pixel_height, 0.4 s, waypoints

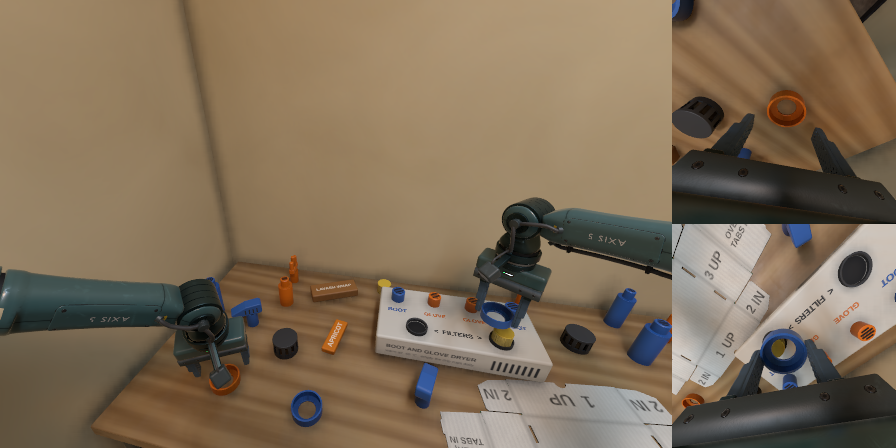R 323 422 435, 1 100 0, -73 1 68, 57. L -226 510 384, -8 96 25, -95 0 -30, 80. Base. Head -12 27. Camera 561, 0 46 89, 100 0 0

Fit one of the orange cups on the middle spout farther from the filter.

R514296126501500500496 L221362051 B499500500
